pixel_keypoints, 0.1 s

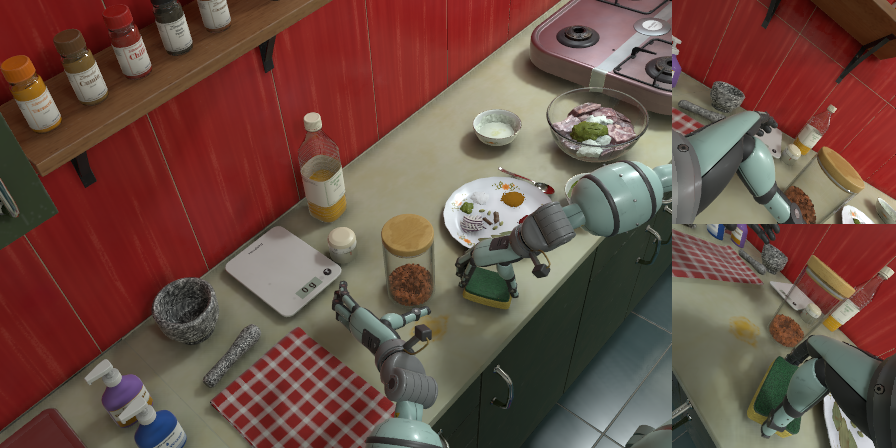R 305 124 1365, 12 69 71, -91 -20 35, 89, tips 15 -4 125, 21 99 126, 4 101 125, -13 97 122. L 88 131 1226, 35 -42 83, 93 24 -27, 96, tips 15 30 112, 21 -124 112, 4 -124 114, -13 -125 110. Camera 1135, -12 -69 -72

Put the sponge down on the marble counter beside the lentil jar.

R653536505676603506625585504t500502501i500500500m500500500r500499500 L526662500578620500517594500t501500500i500500500m500500500r500500500
